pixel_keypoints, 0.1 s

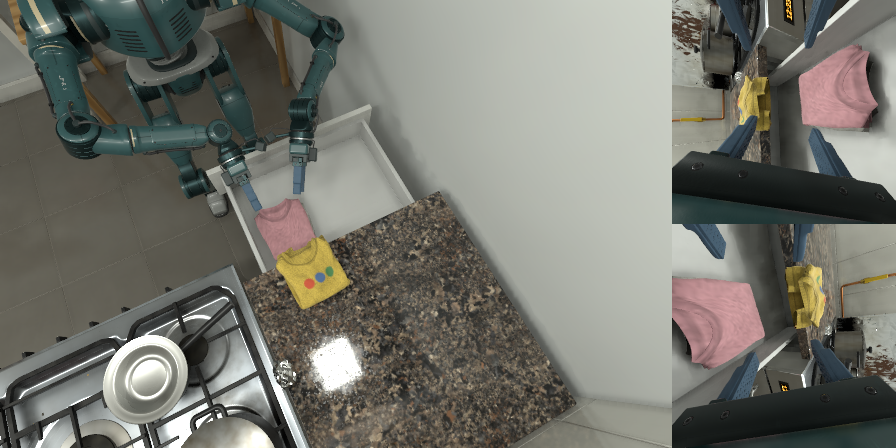R -215 -51 1028, 42 88 20, 25 10 -96, 73. L -102 -97 1052, -6 98 16, 2 -16 99, 72. Base. Camera 1124, 2 -35 -94

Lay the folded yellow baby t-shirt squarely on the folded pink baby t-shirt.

R399410500 L464380500 B543500499
